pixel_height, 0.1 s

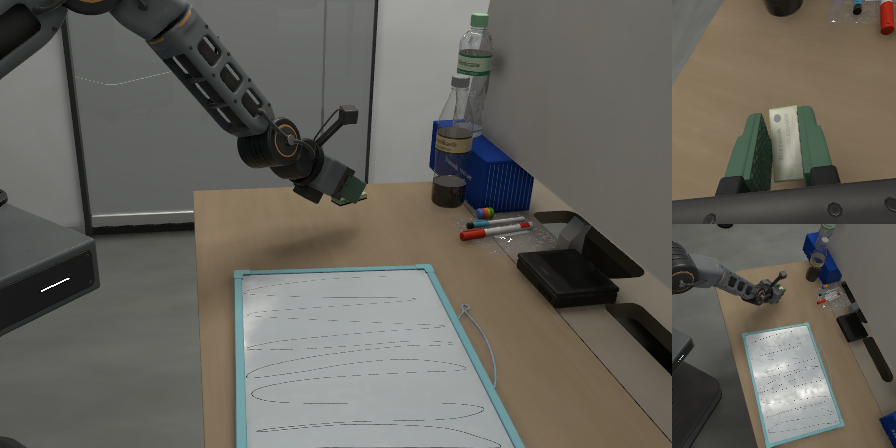R 37 452 1116, 65 56 52, 61 1 -79, 24. Camera 532, 1 42 91, 100 -4 0

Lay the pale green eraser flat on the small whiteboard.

R349191094500507500477
